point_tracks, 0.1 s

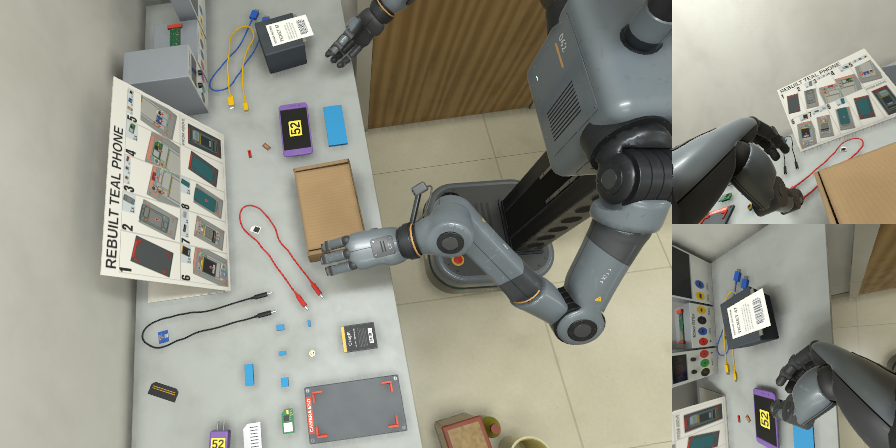R -7 -432 1040, -70 71 -1, -14 -13 98, 19, tips 16 29 124, 25 65 124, 6 65 124, -14 65 121. L 14 51 820, -44 20 88, 87 -16 47, 52, tips 17 -12 123, 27 -81 125, 6 -81 124, -16 -81 121. Base. Camera 1792, -4 -34 -94
0: (365.9, 18.1, 1.042)
1: (333.5, 49.4, 1.021)
2: (331.4, 53.8, 1.060)
3: (0.016, 0.029, 0.124)
4: (0.025, 0.065, 0.124)
5: (0.006, 0.065, 0.124)
6: (-0.014, 0.065, 0.121)
10: (373.4, 238.8, 0.715)
11: (357.2, 245.5, 0.837)
12: (326.1, 252.4, 0.803)
13: (0.017, -0.012, 0.123)
14: (0.027, -0.081, 0.125)
15: (0.006, -0.081, 0.124)
16: (-0.016, -0.081, 0.121)
base: (0.000, 0.000, 0.000)

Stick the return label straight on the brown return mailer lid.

0: (368.0, 14.9, 1.061)
1: (332.3, 40.7, 1.038)
2: (331.4, 46.8, 1.077)
5: (0.006, 0.065, 0.125)
6: (-0.015, 0.065, 0.121)
10: (373.4, 238.9, 0.715)
11: (357.2, 245.6, 0.837)
12: (326.1, 252.5, 0.803)
14: (0.026, -0.081, 0.125)
16: (-0.015, -0.081, 0.121)
